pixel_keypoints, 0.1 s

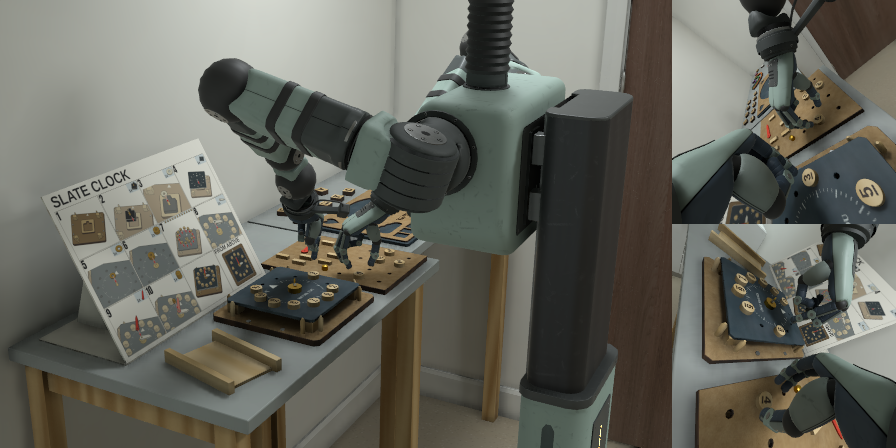R 46 73 1856, 1 94 33, -99 5 -10, 31, tips 13 18 104, 20 61 105, 5 61 105, -9 33 55. L -43 57 1777, -1 94 34, -15 34 -93, 0, tips 18 -37 67, 15 -40 105, 5 -36 62, -8 -34 55. Base. Camera 741, 0 -94 -34

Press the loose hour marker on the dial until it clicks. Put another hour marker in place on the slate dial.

R522467500534553500510555500t500500500i500500500m500500500r500500500 L476453500t500500500i500500500m500500500r500500500 B500500500
